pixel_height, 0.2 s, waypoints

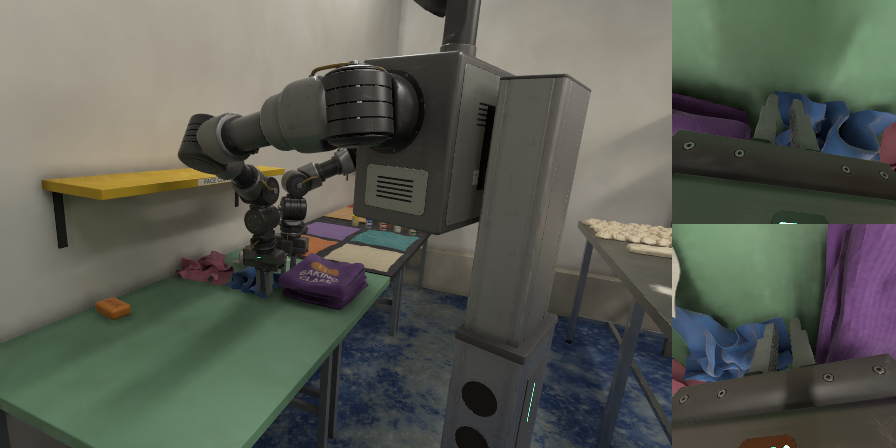R -128 444 1162, -5 100 -7, 98 3 -18, 16. L -175 444 1031, 4 100 8, -91 0 41, 15. Base. Camera 467, 1 23 97, 100 -6 0

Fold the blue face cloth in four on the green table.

R286273023 L264288023
